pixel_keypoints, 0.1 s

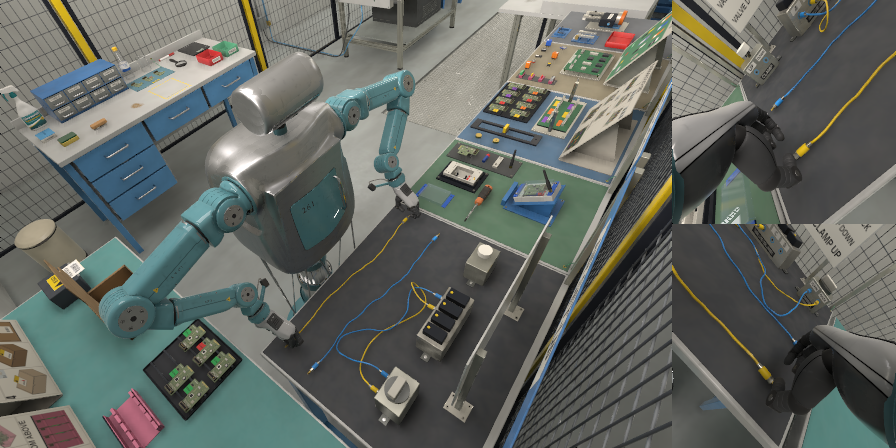R -145 352 1095, 7 69 72, 86 32 -39, 14, tips 17 26 107, 17 68 108, 6 43 74. L 269 -37 1368, 14 60 79, -73 -48 49, 14, tips 17 -27 106, 18 -67 108, 6 -43 74. Base. Camera 1056, -13 -66 -74

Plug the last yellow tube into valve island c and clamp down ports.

R444644502448669501454676504t499500500i500500500m500500499 L570452504566481503573487503i500500500m500500500 B500500500
